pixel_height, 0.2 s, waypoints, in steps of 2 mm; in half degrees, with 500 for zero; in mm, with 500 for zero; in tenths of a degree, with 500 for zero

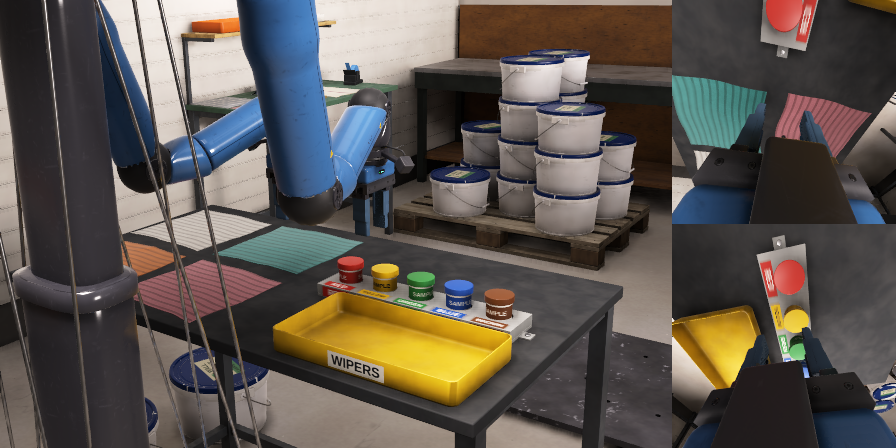R 54 475 1520, 0 100 0, 60 -1 80, 50. L -102 474 1636, 0 100 0, -60 0 -80, 50. Base. Camera 1485, -1 30 96, 100 3 0

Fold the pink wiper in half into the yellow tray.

R370224505500500500500 L291209505500500500500 B482533501
